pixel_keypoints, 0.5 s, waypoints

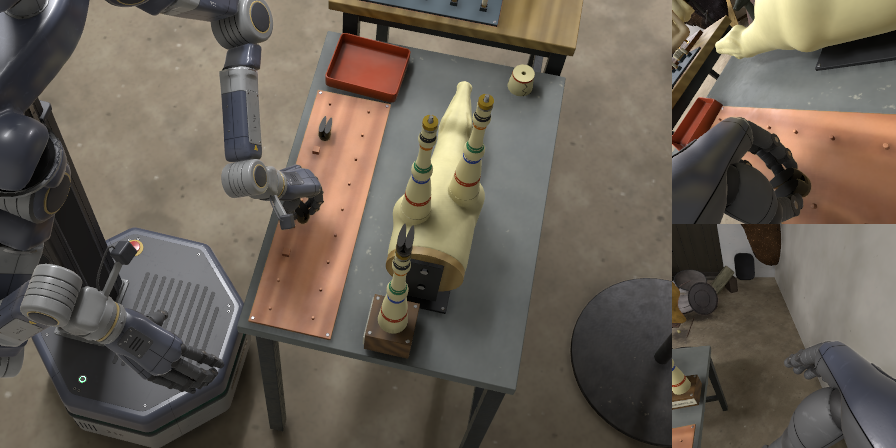R -221 174 1498, 33 10 94, 72 62 -32, 96, tips 15 -12 123, 21 106 124, 4 106 125, -13 107 122, -28 104 102. L -67 -28 2055, -1 47 88, -84 47 -27, 20, tips 15 -25 124, 24 -61 126, 7 -60 126, -10 -40 61, -21 -40 55. Base. Camera 1847, 1 -47 -88

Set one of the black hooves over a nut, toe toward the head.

R312673500327635500379709500 L488390449481443453493436450t502485496i499508497m500506498r500499496l500499497 B500500500
